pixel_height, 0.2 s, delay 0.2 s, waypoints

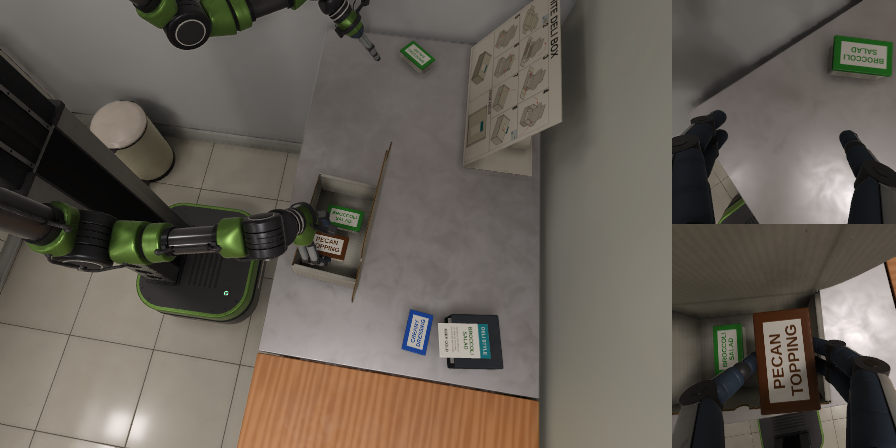R -42 952 289, 39 91 -11, -25 -1 -97, 48, tips 0 -31 145, 12 34 147, -12 34 147. L 52 1001 928, 30 92 27, 66 0 -75, 124, tips 0 71 146, 12 -70 146, -12 -70 147. Base. Camera 1084, -2 94 34, 100 2 0

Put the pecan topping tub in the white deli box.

R327233132501500500486t500511497i500490498m500491498 L359041083500500500499t500500500i500500500 B500500500
